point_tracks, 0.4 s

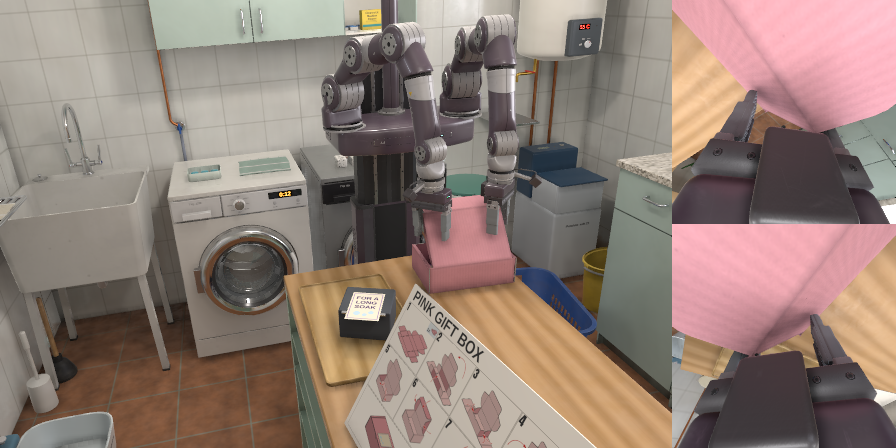R 253 24 1431, 8 93 37, 81 16 -56, 68. L 434 1 1455, 5 92 38, 57 -34 75, 69. Base. Camera 746, -6 -92 -39
0: (430.2, 188.8, 1.387)
1: (416.0, 229.2, 1.456)
2: (446.1, 234.7, 1.407)
10: (499.2, 181.0, 1.409)
11: (501.9, 217.9, 1.488)
12: (490.5, 229.3, 1.421)
base: (0.000, 0.000, 0.000)

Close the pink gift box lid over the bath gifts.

0: (430.3, 191.3, 1.390)
1: (416.0, 231.1, 1.459)
2: (444.8, 236.9, 1.414)
10: (498.6, 183.5, 1.412)
11: (501.3, 219.8, 1.492)
12: (490.0, 231.3, 1.429)
